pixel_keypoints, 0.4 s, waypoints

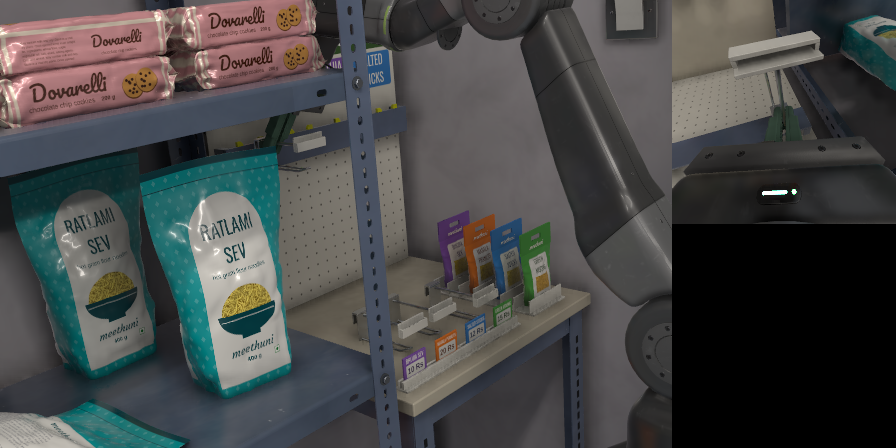R -103 -128 1288, -37 84 40, -71 2 -70, 4. Base. Camera 547, -10 -96 -27

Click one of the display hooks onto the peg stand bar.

R451259509433361510418359508 B500500500
